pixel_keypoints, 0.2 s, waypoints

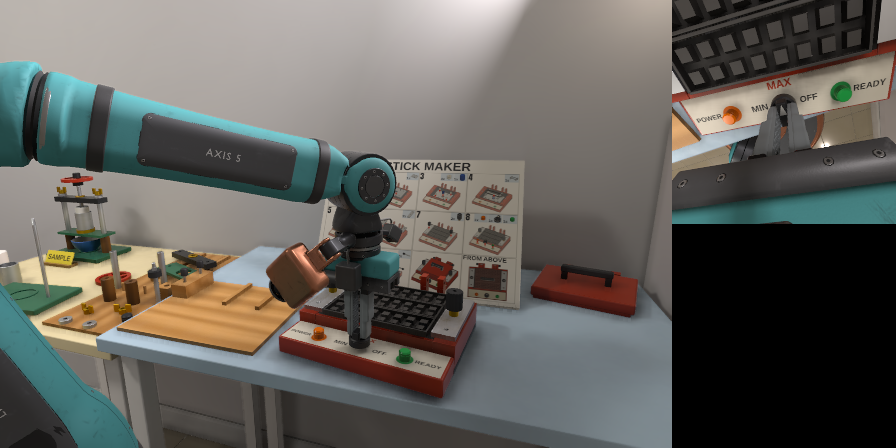R 36 158 640, 2 97 24, 88 10 -47, 10. Camera 368, -2 -97 -24

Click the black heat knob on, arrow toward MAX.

R522550504516658501528662508
